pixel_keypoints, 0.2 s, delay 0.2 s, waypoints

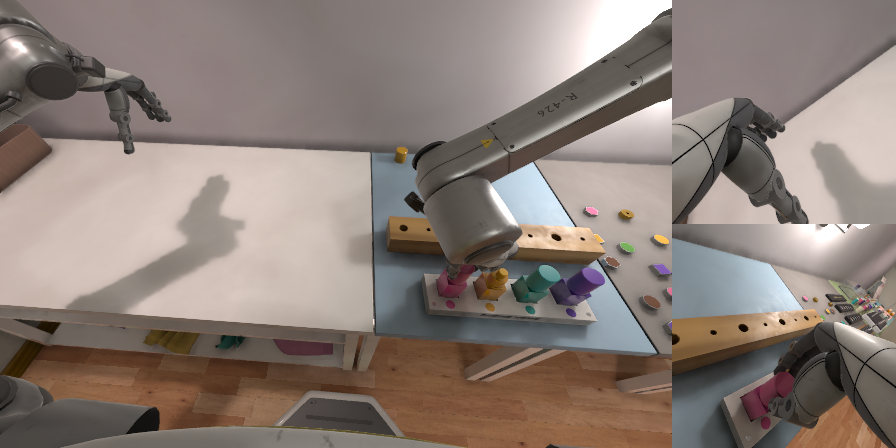R 234 79 489, 0 64 77, 88 -37 31, 27, tips 15 27 134, 25 70 135, 7 71 134, -11 46 60. L -397 -197 558, 0 64 77, -7 77 -64, 104, tips 9 10 133, 25 -112 135, 6 -113 135, -11 -113 131. Base. Camera 539, 0 -64 -77

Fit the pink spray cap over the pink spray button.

R651504515616571516630559507t500500501i500499500m500499500r500500500 L277267501297385501327338501 B500500500
